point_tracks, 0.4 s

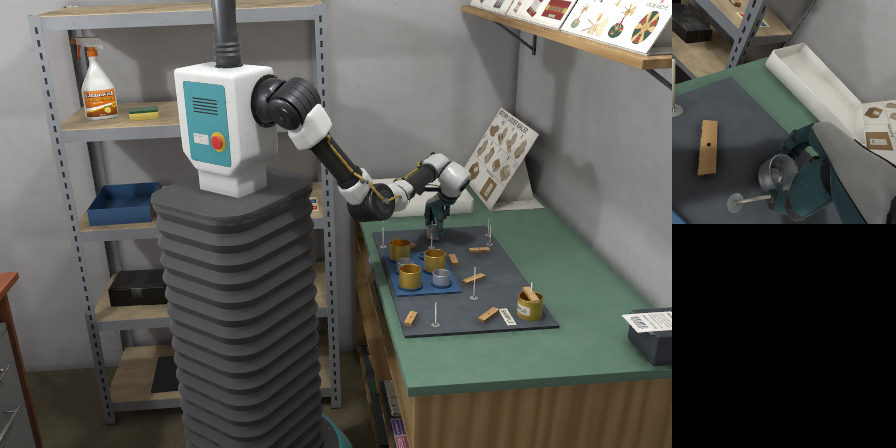R 304 17 2098, 4 93 37, -25 -35 90, 40, tips 15 18 124, 24 74 125, 6 74 125, -10 40 62, -21 40 56. Base. Camera 850, -3 -93 -37
0: (434.8, 191.5, 2.053)
1: (437.9, 232.0, 2.071)
2: (430.4, 224.9, 2.125)
3: (0.015, 0.018, 0.124)
4: (0.024, 0.074, 0.125)
5: (0.006, 0.074, 0.125)
6: (-0.010, 0.040, 0.062)
7: (-0.021, 0.040, 0.056)
base: (0.000, 0.000, 0.000)

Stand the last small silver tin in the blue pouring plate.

0: (445.9, 193.8, 1.982)
1: (446.2, 235.0, 2.005)
2: (443.6, 229.2, 2.048)
3: (0.016, 0.027, 0.123)
4: (0.023, 0.069, 0.125)
5: (0.006, 0.069, 0.124)
6: (-0.010, 0.041, 0.058)
7: (-0.021, 0.040, 0.053)
